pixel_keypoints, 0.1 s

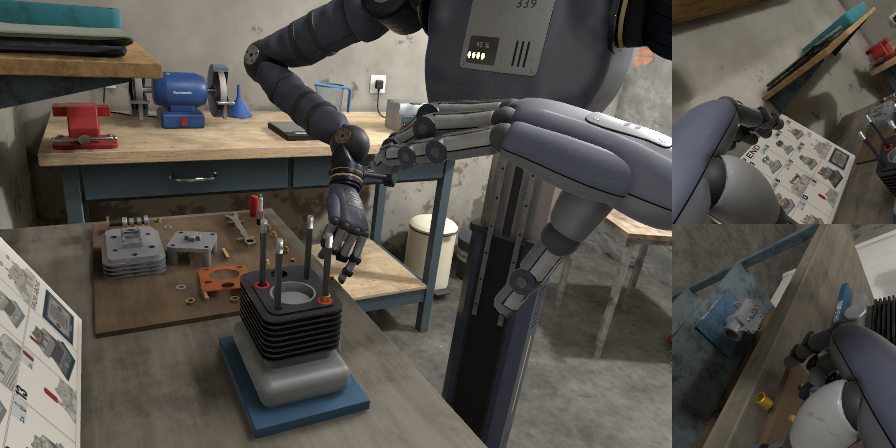R -5 71 903, -43 88 21, 39 39 -83, 51, tips 15 2 124, 15 91 125, 6 44 75, -10 40 66, -21 39 60. L 81 1 344, -57 53 63, 55 81 -18, 96, tips 15 12 123, 21 -106 124, 4 -107 125, -13 -107 121, -28 -103 103. Base. Camera 1286, 7 -93 -36

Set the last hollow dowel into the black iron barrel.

R522467498489547498503571505t500506497i500496497m500500500r500500500l500500500 L781322499t500499501i500500500m500501500l500498500 B500500500
